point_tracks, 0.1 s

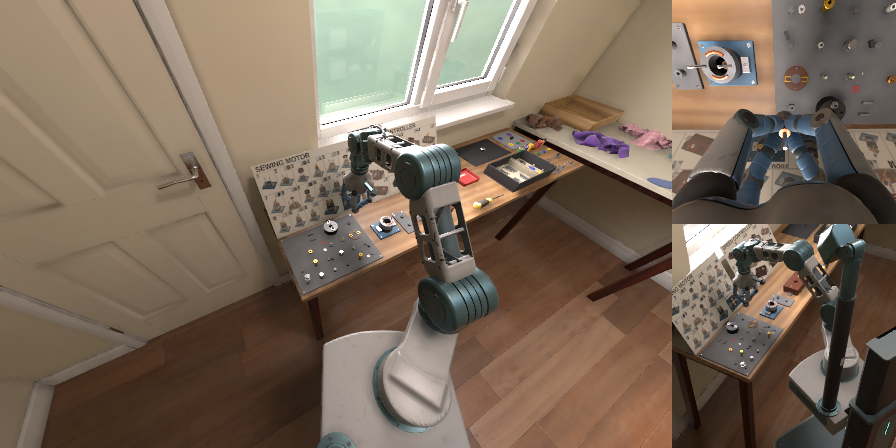R 79 -79 878, 0 64 77, -95 -24 20, 11, tips 0 -13 157, 14 0 157, 0 16 157, -15 0 157. Base. Head -1 50. Camera 1496, 0 -64 -77
0: (357.5, 178.5, 0.786)
1: (358.9, 203.7, 0.875)
2: (351.3, 202.0, 0.881)
3: (0.000, -0.013, 0.157)
4: (0.014, 0.000, 0.157)
5: (0.000, 0.016, 0.157)
6: (-0.015, 0.000, 0.157)
base: (0.000, 0.000, 0.000)
head: (-0.011, 0.874)

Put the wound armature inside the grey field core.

0: (373.5, 174.7, 0.764)
1: (371.6, 200.7, 0.854)
2: (366.5, 199.5, 0.858)
3: (0.000, -0.004, 0.152)
4: (0.001, 0.000, 0.149)
5: (0.000, 0.002, 0.149)
6: (-0.001, 0.000, 0.149)
